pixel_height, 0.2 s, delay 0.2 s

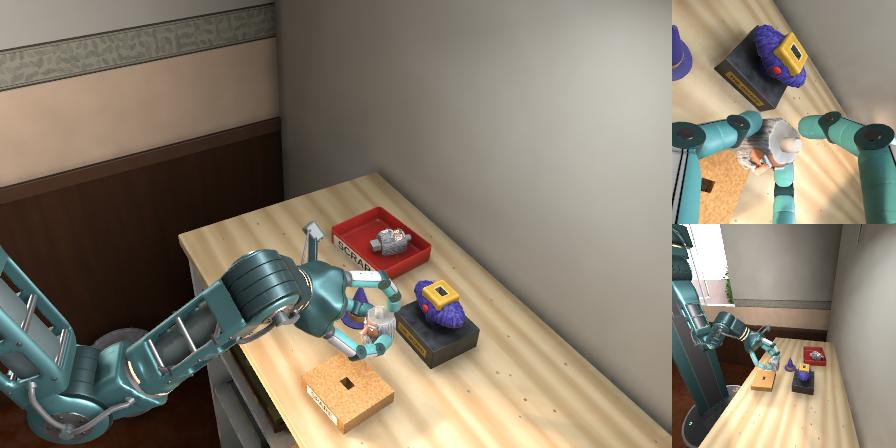R 70 627 594, 78 57 25, 54 -41 -74, 40, tips 0 -30 152, 20 11 150, -27 16 152. Camera 752, 1 62 79, 100 -1 0

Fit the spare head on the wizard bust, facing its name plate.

R429268163500506501485t500507498i500500500m508495497
